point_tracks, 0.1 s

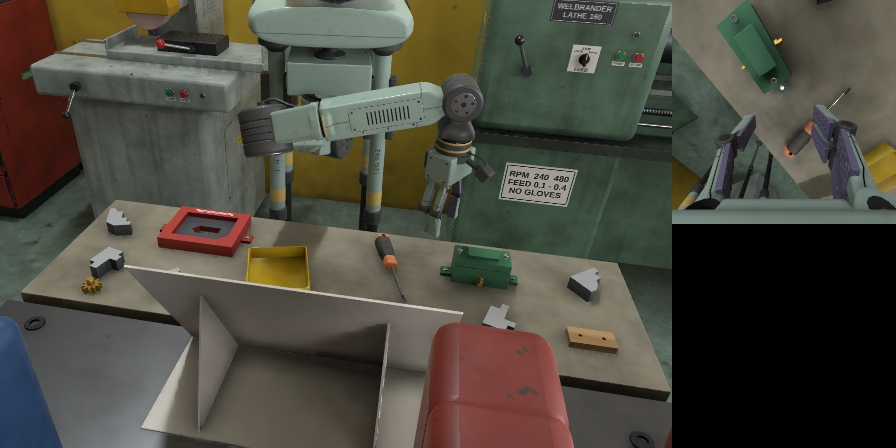R 207 -12 1094, -4 84 54, -68 38 -63, 71. Base. Camera 1594, 3 -84 -54
0: (449.2, 162.0, 1.029)
1: (452.8, 208.6, 1.123)
2: (426.9, 225.8, 1.065)
base: (0.000, 0.000, 0.000)

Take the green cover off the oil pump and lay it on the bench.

0: (483.0, 167.9, 1.017)
1: (475.7, 211.8, 1.119)
2: (467.6, 235.7, 1.044)
